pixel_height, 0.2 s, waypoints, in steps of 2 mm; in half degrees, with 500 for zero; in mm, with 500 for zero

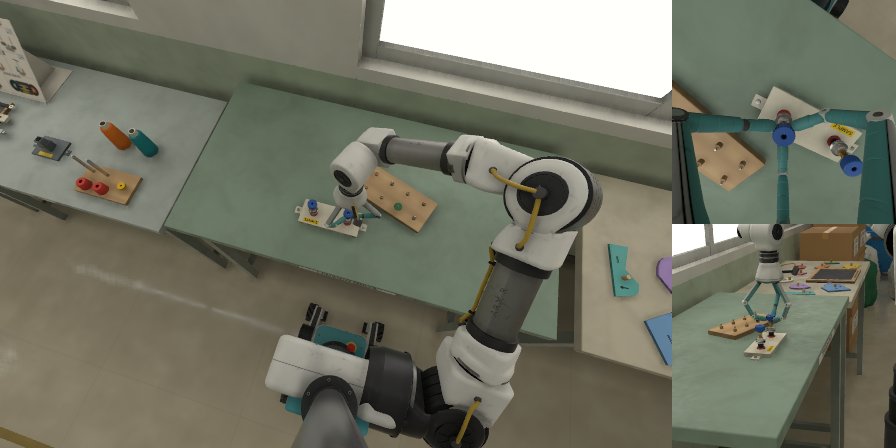R 33 859 349, 0 100 0, -95 0 31, 24, tips 0 -18 167, 15 9 167, -18 8 167. Camera 1804, 0 93 36, 100 0 0

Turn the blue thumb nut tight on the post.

R347217473500517500501t500498500i501500500m499500500
